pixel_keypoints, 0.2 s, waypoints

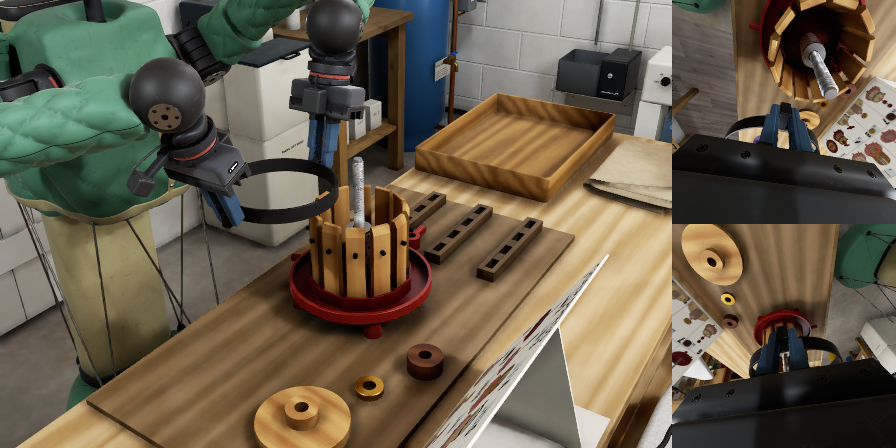R -147 -15 1011, 24 66 71, -82 -26 51, 14. L -24 -102 1165, -11 95 29, 82 25 -51, 14. Camera 1629, -3 -87 -49

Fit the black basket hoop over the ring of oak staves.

R389345514425443517414438510 L516254511512368514501364508
